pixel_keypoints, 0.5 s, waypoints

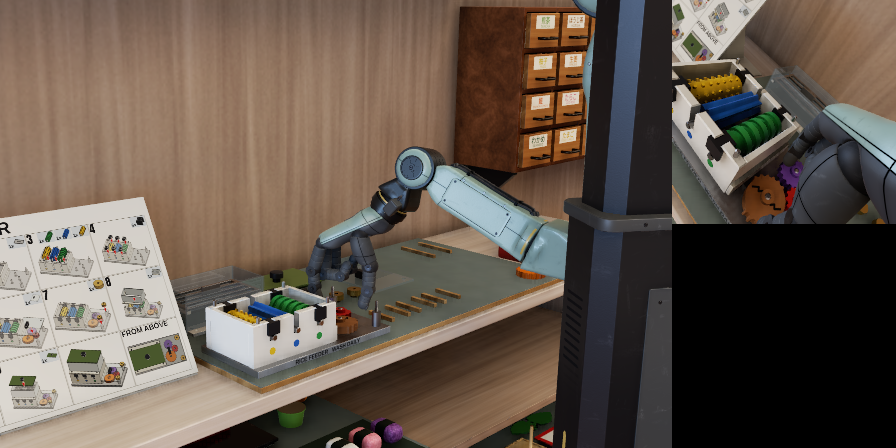R 8 124 1550, -6 99 13, -92 -10 39, 43, tips 20 13 149, 19 99 150, 8 53 90, -13 48 80. Base. Camera 579, 1 -97 -24

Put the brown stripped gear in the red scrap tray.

R506535505521641505485633506t500500500i500500500m500500500r500500501 B500500500
